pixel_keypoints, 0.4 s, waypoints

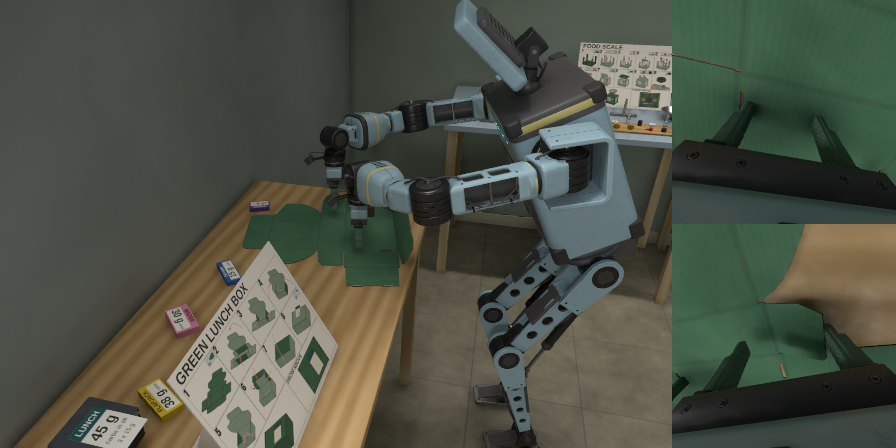R -4 -76 1872, 1 93 37, 3 -37 93, 92. L 66 40 1711, 0 87 50, 3 -50 87, 74. Base. Camera 904, -2 -87 -50

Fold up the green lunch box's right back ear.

R496401483497463477497453476 L523472505522513507522539502 B500500500
